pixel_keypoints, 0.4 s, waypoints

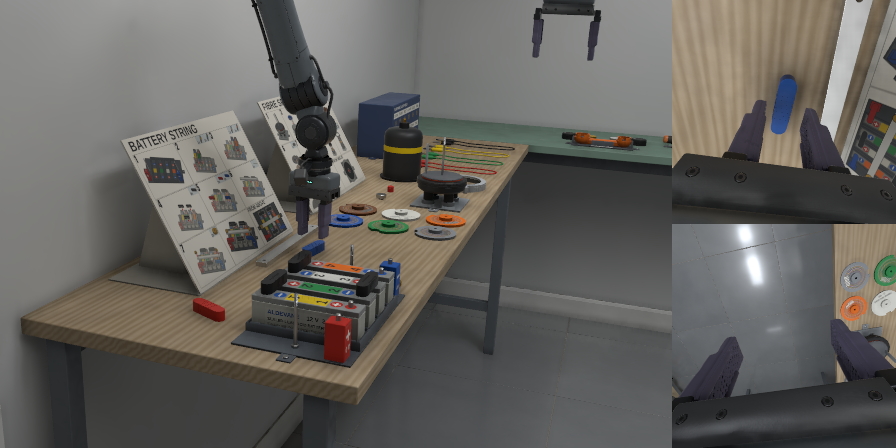R 453 -341 1525, -3 96 29, -94 -13 32, 94. L -47 13 1584, -4 96 28, -89 -16 43, 38. Base. Camera 516, 3 -96 -29

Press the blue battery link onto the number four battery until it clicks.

R732151500 L478448508472530503481533513 B500500500
